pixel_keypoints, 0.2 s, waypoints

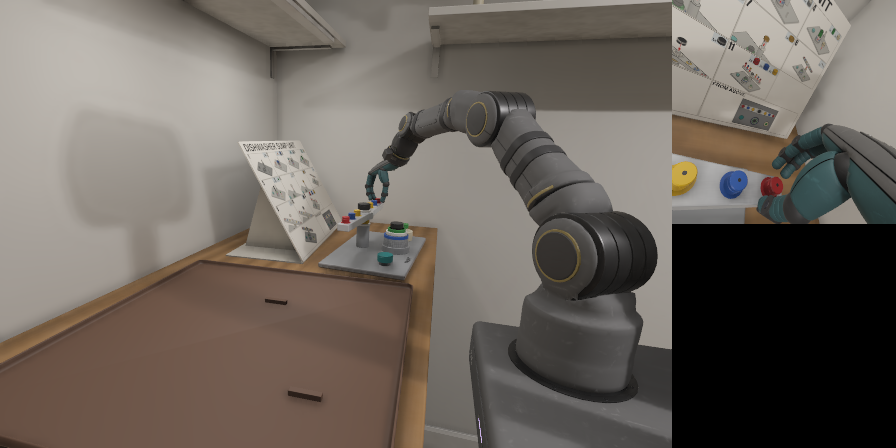R 115 -74 1035, -4 97 23, -58 -21 79, 28, tips 13 19 105, 20 60 105, 6 60 106. Base. Camera 283, 3 -97 -23

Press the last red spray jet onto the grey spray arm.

R543394501545461504535457498t500503500i500497499m500498499 B500500500
